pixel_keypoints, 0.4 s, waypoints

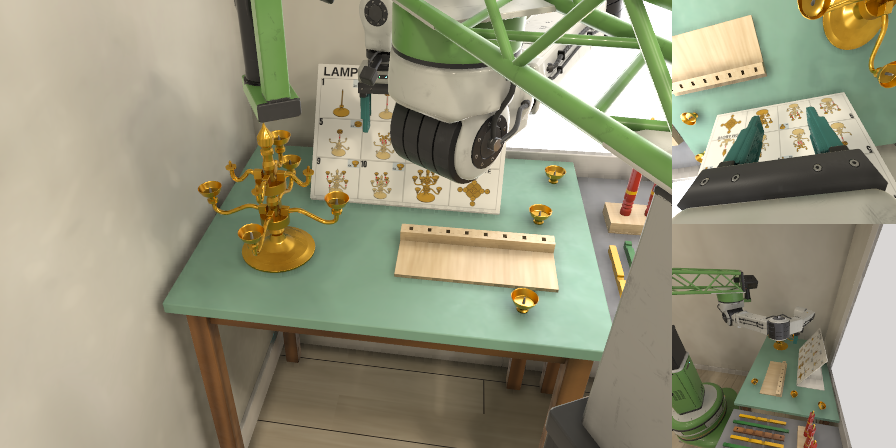R 95 -193 1180, 4 83 56, -98 -9 20, 61. Base. Camera 765, -4 -81 -59

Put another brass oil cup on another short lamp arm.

R621303522637388522596385522 B500500500
